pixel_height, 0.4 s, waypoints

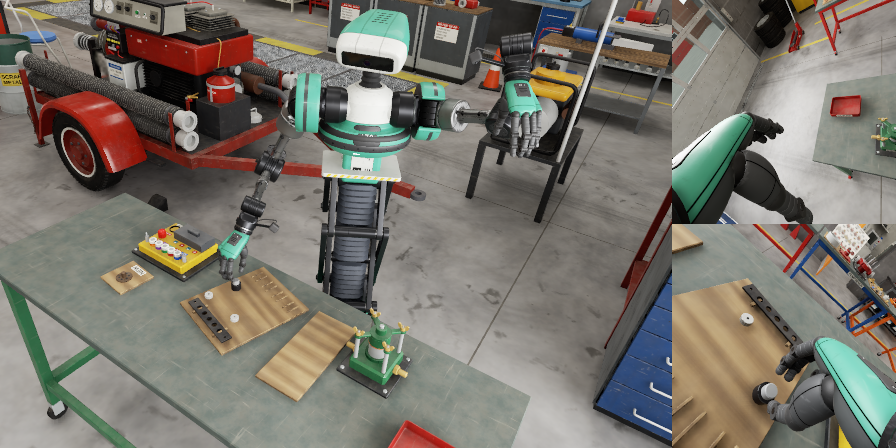R -244 1031 1238, 0 100 1, -55 0 -83, 33, tips 15 23 125, 24 71 125, 6 71 126, -10 40 66, -22 39 59. L 440 460 1098, 0 100 0, -12 0 99, 96, tips 15 12 123, 21 -106 124, 4 -106 125, -13 -107 122, -28 -104 102. Base. Camera 1103, 4 55 83, 100 -7 0

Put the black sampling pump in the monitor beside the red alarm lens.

R235276057500500500501t500500500i500500500m500500500r500501500l501500499 L505140643
